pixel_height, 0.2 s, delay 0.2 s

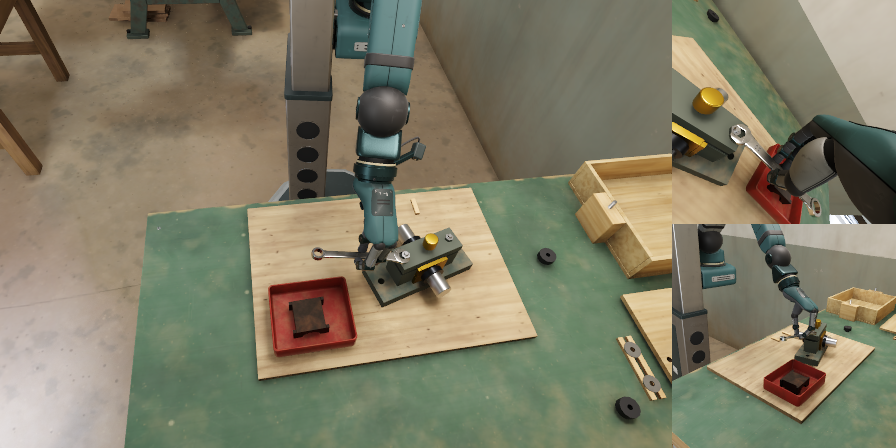R 88 601 357, -20 98 -8, 18 -4 -98, 8, tips 16 32 124, 21 55 125, 4 54 125. Base. Camera 725, 5 82 57, 100 -7 0

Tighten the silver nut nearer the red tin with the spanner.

R365254123501503498492t502521493i498487495m501492496 B500500500
